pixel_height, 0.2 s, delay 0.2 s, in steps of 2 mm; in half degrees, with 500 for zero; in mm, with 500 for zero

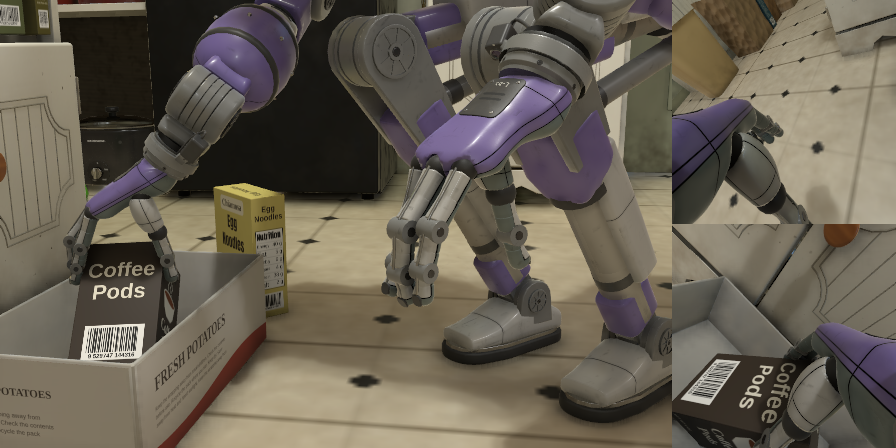R -255 260 897, -1 100 5, -100 -1 -2, 94, tips 16 -8 124, 21 103 125, 4 101 125, -13 100 121. L 88 159 548, 0 100 0, 82 0 57, 96, tips 15 12 123, 21 -106 124, 4 -106 125, -13 -107 122. Camera 413, 0 22 97, 100 2 0

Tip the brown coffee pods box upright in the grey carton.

R118273079533486502485t499529503i499484503m501485499r501491501 L461266127
